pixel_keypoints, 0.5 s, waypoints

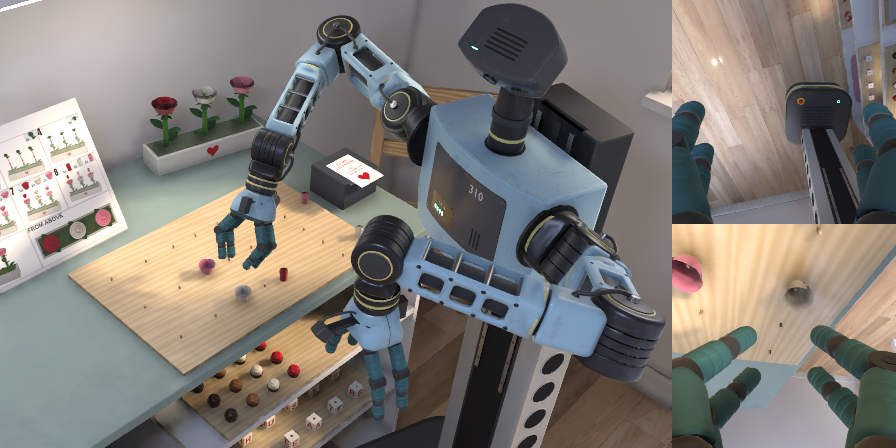R -187 64 1713, -30 94 16, 88 33 -33, 39, tips 18 -28 131, 19 27 132, -19 27 132, -19 -27 131. L 41 206 1225, -8 79 61, -49 -56 67, 112, tips 19 66 131, 19 -66 131, -19 -66 131, -19 66 131. Base. Camera 2012, 8 -79 -61

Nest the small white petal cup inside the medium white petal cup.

R423489507395570504419583508i500501500m500500500r500500500 L537625500 B500500500
